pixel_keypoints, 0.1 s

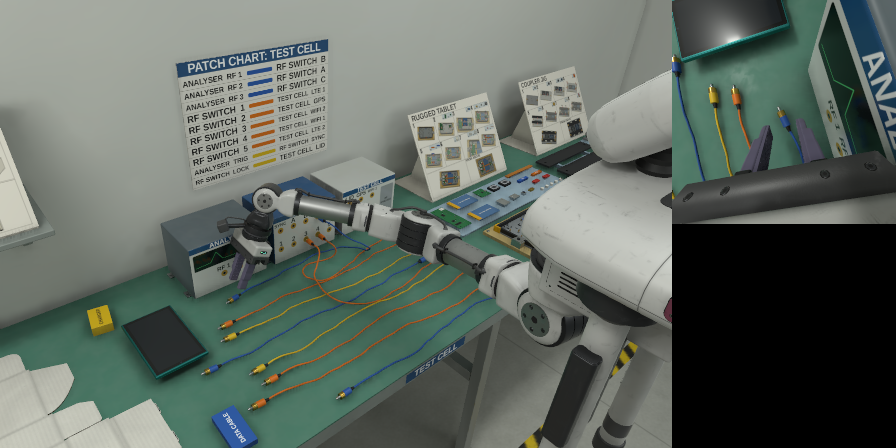R -242 139 1305, -36 89 26, -59 -44 68, 34. Base. Camera 1666, 2 -85 -52

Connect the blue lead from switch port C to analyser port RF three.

R416522502406594502396578502 B500500500
